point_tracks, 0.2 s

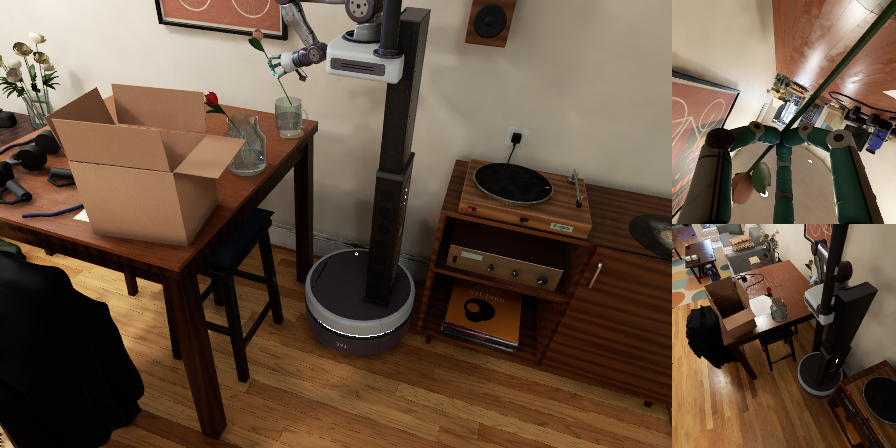R -250 -599 1749, -82 3 56, -48 50 -72, 1, tips 0 -11 111, 5 3 110, -5 3 111. Camera 1729, 3 -80 -59
0: (294.1, 59.3, 1.681)
1: (271.5, 65.9, 1.756)
2: (268.2, 67.3, 1.741)
3: (0.000, -0.011, 0.111)
4: (0.005, 0.003, 0.110)
5: (-0.005, 0.003, 0.111)

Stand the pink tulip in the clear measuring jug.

0: (296.6, 66.4, 1.690)
1: (274.2, 73.5, 1.766)
2: (271.2, 74.9, 1.752)
3: (0.000, -0.007, 0.108)
4: (0.002, 0.000, 0.107)
5: (0.001, 0.000, 0.107)
